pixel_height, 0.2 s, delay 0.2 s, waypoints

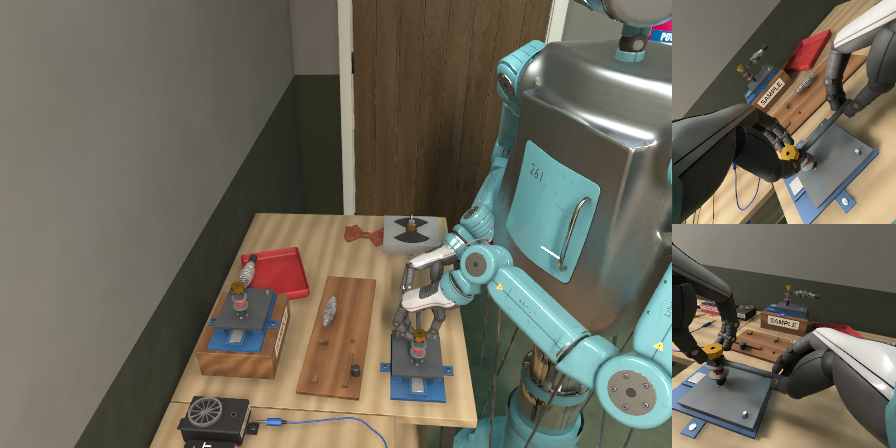R 155 738 840, -20 81 -55, -97 -12 19, 3, tips 16 37 125, 24 56 125, 7 55 126. L 141 718 730, 0 100 0, 97 0 -24, 21, tips 15 -28 124, 24 -64 125, 7 -64 125. Base. Camera 825, -2 53 85, 100 3 0

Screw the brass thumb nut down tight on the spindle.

R417302086499500500498t501510497i499496499m499495497 L419332107500535500482t502476492i498512496m499511495 B501500500
